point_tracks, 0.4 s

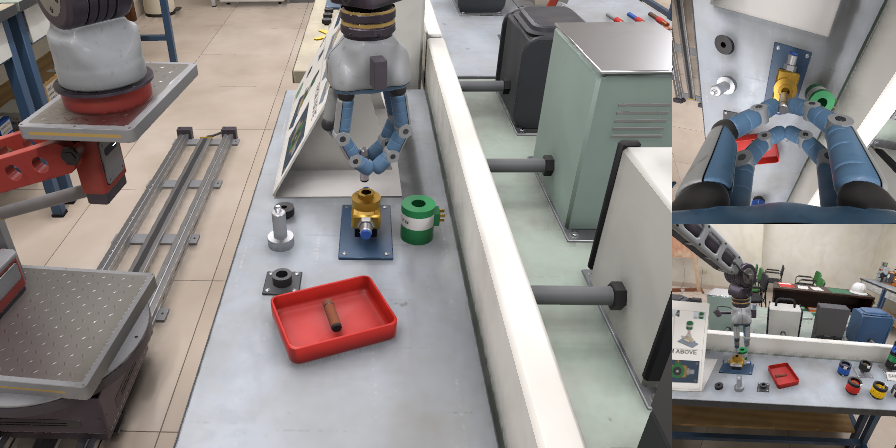R 39 -83 750, 3 84 54, 98 -14 17, 7, tips 18 -12 146, 18 11 147, -18 7 146, -18 -5 146. Base. Camera 463, -2 -84 -54
0: (366.9, 58.7, 0.686)
1: (356.0, 156.8, 0.747)
2: (377.5, 154.1, 0.752)
3: (0.018, -0.012, 0.146)
4: (0.018, 0.011, 0.147)
5: (-0.018, 0.007, 0.146)
6: (-0.018, -0.005, 0.146)
base: (0.000, 0.000, 0.000)

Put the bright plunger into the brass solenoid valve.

0: (367.6, 64.1, 0.690)
1: (359.8, 160.8, 0.752)
2: (375.5, 158.8, 0.756)
3: (0.018, -0.005, 0.144)
4: (0.018, 0.001, 0.143)
5: (-0.018, -0.002, 0.142)
6: (-0.018, 0.003, 0.142)
